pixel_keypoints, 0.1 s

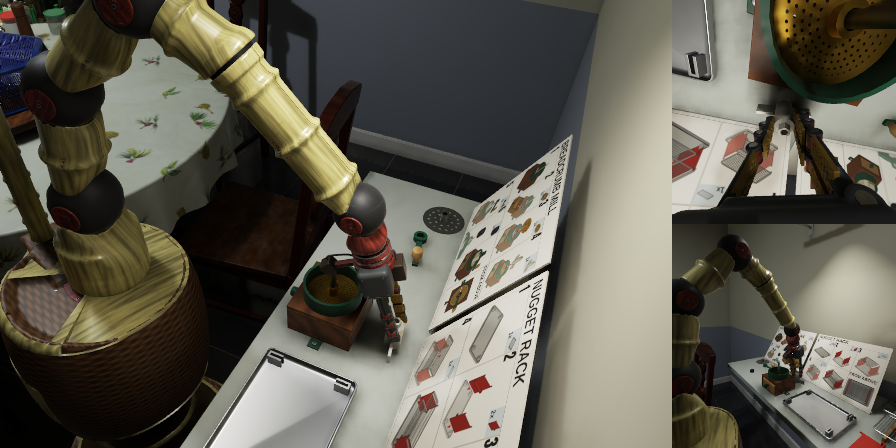R 106 185 958, 26 75 61, 10 -65 75, 30. Base. Camera 1682, 5 -75 -66

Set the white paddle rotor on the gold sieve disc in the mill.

R543577494556657498556631491 B500500500
